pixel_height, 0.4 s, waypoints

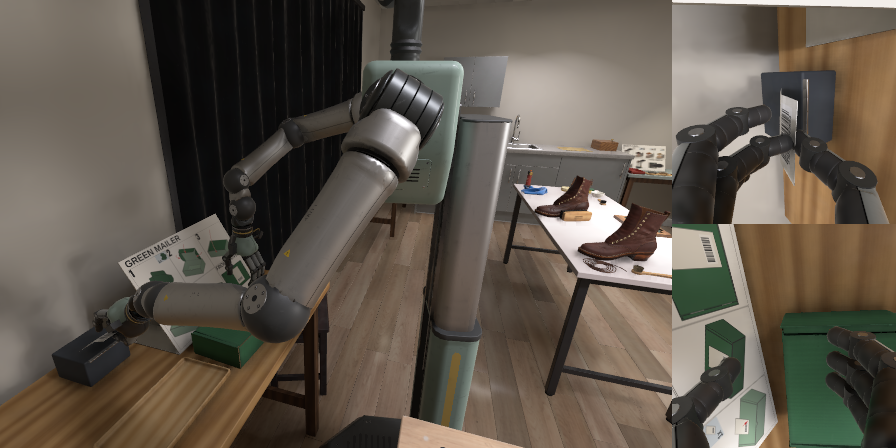R -296 551 974, -9 100 3, 93 10 -35, 76, tips 0 -48 145, 23 46 147, 0 46 146, -23 46 147. L -535 545 688, -71 61 36, 54 79 -28, 0, tips 0 13 146, 23 -20 147, 0 0 141, -23 -20 147. Base. Camera 688, 0 36 93, 100 -1 0

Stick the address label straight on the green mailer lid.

R241274137500500500499t500501500i500500500m500500500r500500500 L135312193499502499500t500494498i500500500m500507496r500500500 B500500500
